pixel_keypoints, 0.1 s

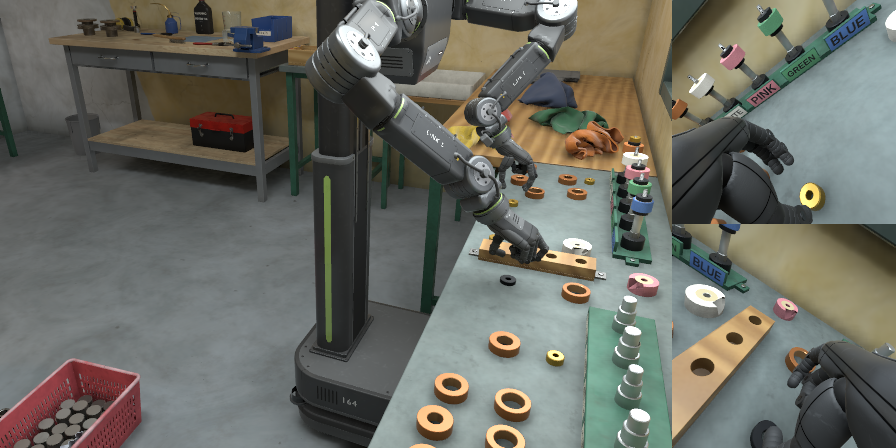R 341 68 1049, 9 80 60, 92 16 -36, 26, tips 13 13 91, 13 66 91, 5 36 62, -8 34 55, -18 33 50. L 441 -95 1368, 0 90 43, -99 -7 13, 38, tips 13 -14 104, 20 -65 105, 5 -65 105, -8 -34 55, -18 -33 50. Base. Camera 563, 0 -90 -43

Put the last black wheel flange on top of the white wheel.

R681481495660554497688562495t500500500i500500500m500500500r500499500l500500500 L683371500662440500690442500t500500500i500501500m500500500r500500501l500501500 B500500500
